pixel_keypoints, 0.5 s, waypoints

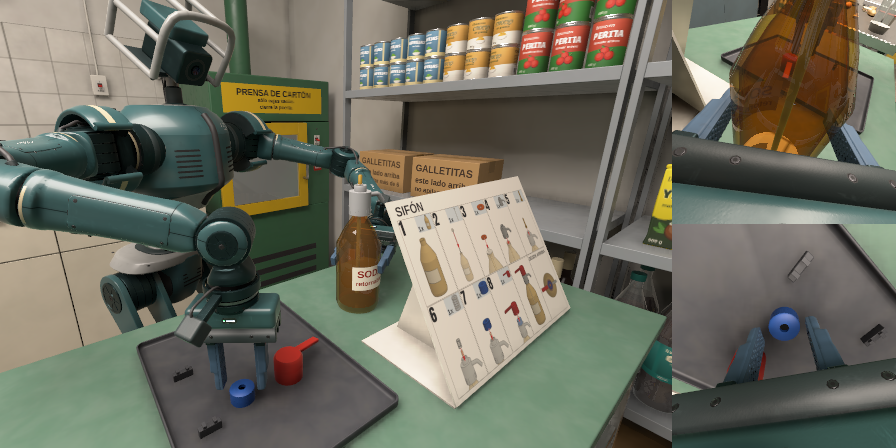R -131 213 471, 0 95 30, -100 0 -1, 46. L 45 80 709, -40 50 -77, -91 -12 39, 92. Base. Camera 382, 1 -96 -29

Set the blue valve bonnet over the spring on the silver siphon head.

R399630511 L538511500498550497544561503 B500500500
